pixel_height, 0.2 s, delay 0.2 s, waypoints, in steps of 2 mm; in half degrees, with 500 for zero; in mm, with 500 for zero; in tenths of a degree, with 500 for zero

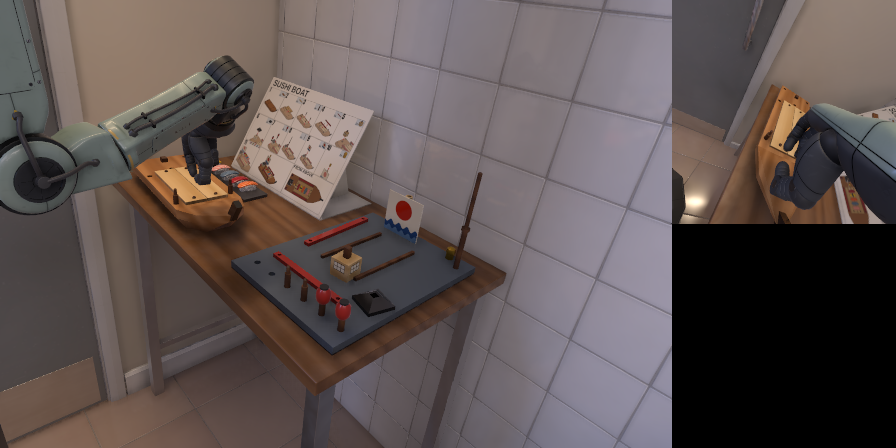R -256 396 905, -3 100 -1, -50 -1 87, 10, tips 22 35 128, 23 77 131, 8 52 89, -13 48 79. Base. Camera 1372, 5 46 89, 100 -10 0

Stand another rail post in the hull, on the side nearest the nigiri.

R228201483499507499501t501501500i500500500m500500500r500500500 B500500500
